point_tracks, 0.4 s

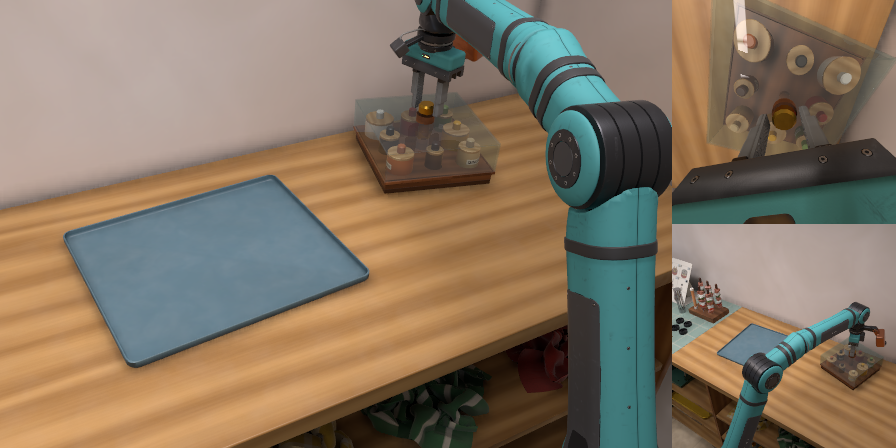R 177 -230 1385, -4 81 59, -72 -43 55, 42. Base. Camera 748, 4 -81 -59
0: (433.9, 45.0, 1.314)
1: (439.2, 109.7, 1.368)
2: (414.0, 98.7, 1.402)
base: (0.000, 0.000, 0.000)

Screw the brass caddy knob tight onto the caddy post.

0: (434.2, 45.2, 1.314)
1: (441.5, 103.2, 1.392)
2: (411.3, 105.4, 1.378)
